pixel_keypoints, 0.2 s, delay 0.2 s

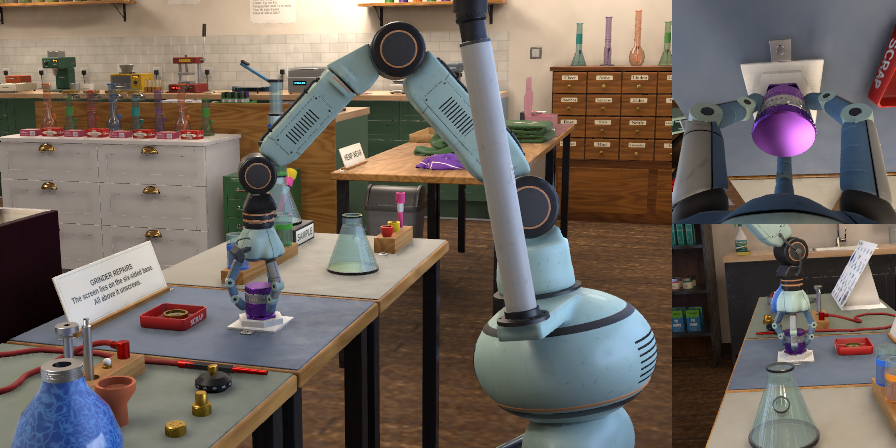R -146 151 1885, 1 98 18, -61 -13 78, 49, tips 0 -33 145, 29 17 146, -26 16 145. Base. Camera 539, -1 -98 -18

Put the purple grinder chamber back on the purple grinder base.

R423526499420621500430611498t500532485i461475474m538478474 B500500500
